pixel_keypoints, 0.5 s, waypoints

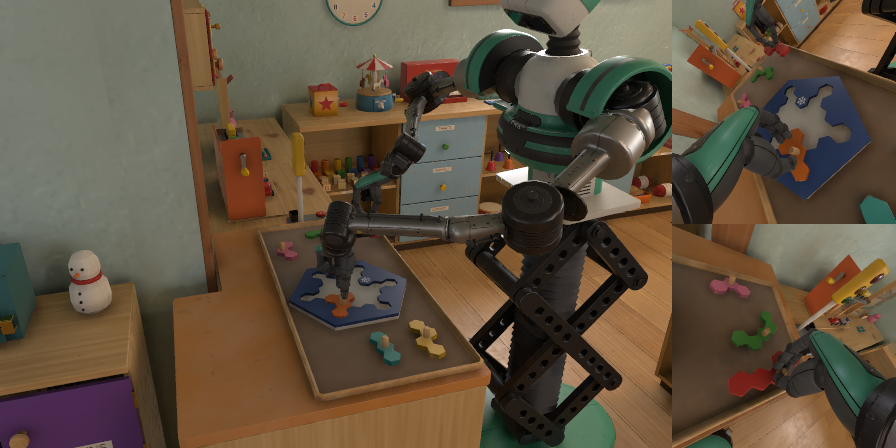R 82 -24 1528, 1 91 42, -89 -19 42, 5, tips 16 36 124, 24 53 125, 6 58 126, -10 40 61, -22 40 56. L 16 132 1212, 1 91 42, 5 42 -91, 27, tips 15 -25 125, 24 -67 126, 7 -68 126, -10 -40 66, -21 -39 59. Base. Camera 1485, -2 -90 -43

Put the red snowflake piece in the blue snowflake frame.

R530411494533476496528475493t498504499i500500500m501497500r500501499l501500499 L506507495507594493506574498t500500500i500500500m500500500r500500500l499500499 B500500500
